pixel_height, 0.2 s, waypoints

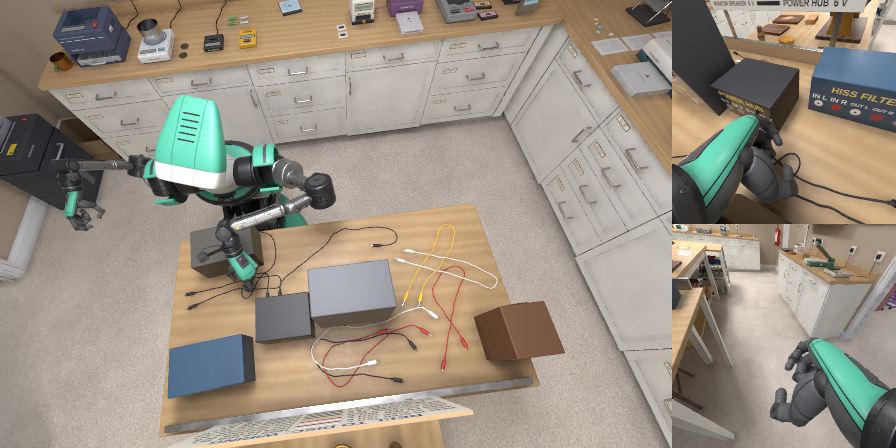R -954 978 486, 42 87 -25, -49 -2 -87, 17, tips 17 24 106, 17 69 108, 6 44 75, -10 40 66, -22 39 60. L -392 1023 254, -38 88 -29, -79 -15 59, 19, tips 16 -23 107, 17 -71 107, 6 -43 74, -10 -40 66, -21 -40 59. Base. Camera 1110, -5 90 43, 100 5 0

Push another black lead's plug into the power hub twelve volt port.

R097222132500500500499t500500500i500500500m500500500r500500500l500500500 L230289078494517501500t500500500i499500500m500500499r500500500l500500500 B500500500
